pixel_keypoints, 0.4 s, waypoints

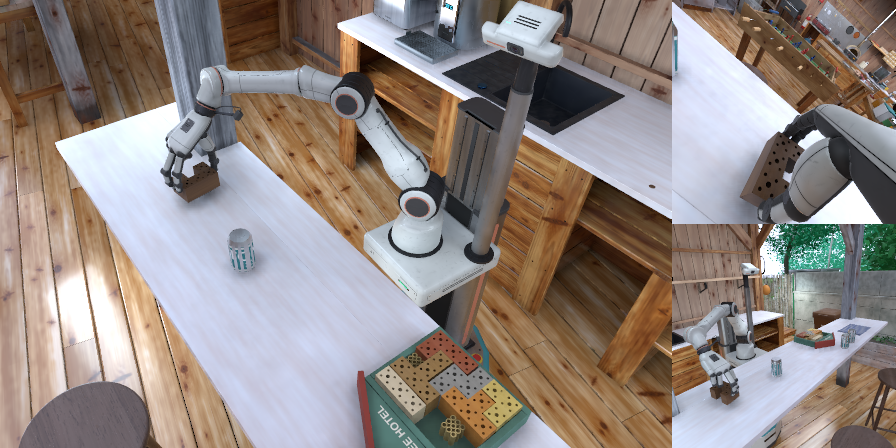R -426 -148 1683, -1 73 68, -71 47 -52, 113, tips 22 2 177, 33 135 178, 9 136 178, -14 57 88, -30 57 79. Base. Camera 1133, 1 -73 -69

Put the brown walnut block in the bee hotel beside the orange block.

R357352444381394444346417450t501534499i499485501m500482499r500501494l500501496 B500500500
